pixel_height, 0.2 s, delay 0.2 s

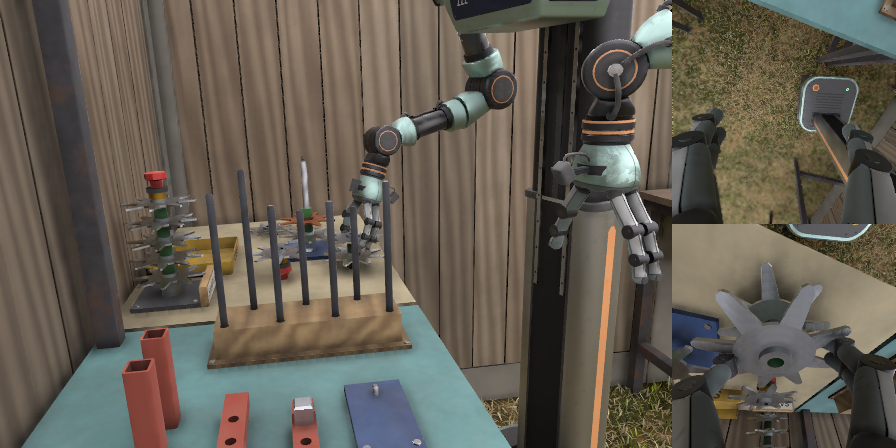R 25 346 1176, -32 93 -20, 47 -3 -88, 84, tips 0 -53 146, 12 44 147, -12 53 146. L 337 234 666, 0 100 0, -36 0 93, 126, tips 0 75 145, 12 -74 147, -12 -74 147. Base. Camera 422, -1 25 97, 100 5 0

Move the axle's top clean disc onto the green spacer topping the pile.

R354239071500500500486t500512501i500492500m500489501 B500500500
